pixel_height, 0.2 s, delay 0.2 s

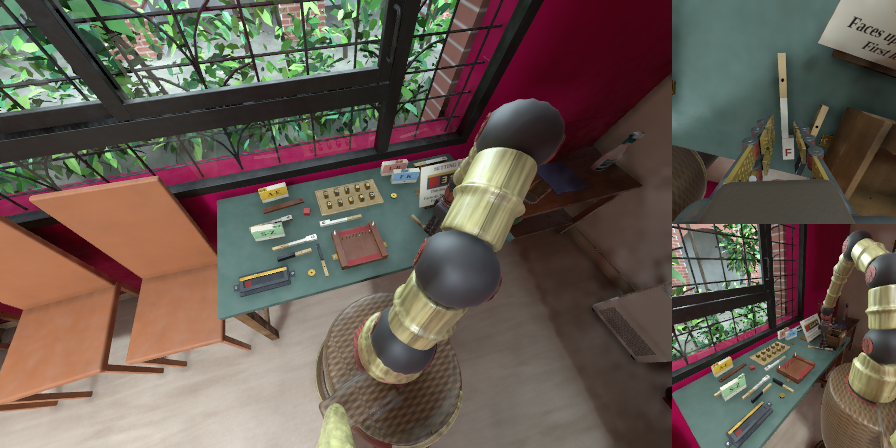R 407 857 529, 0 100 0, 83 0 56, 32. Base. Camera 906, 0 84 54, 100 0 0

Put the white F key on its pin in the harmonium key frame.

R431228037500500500500 B500500500
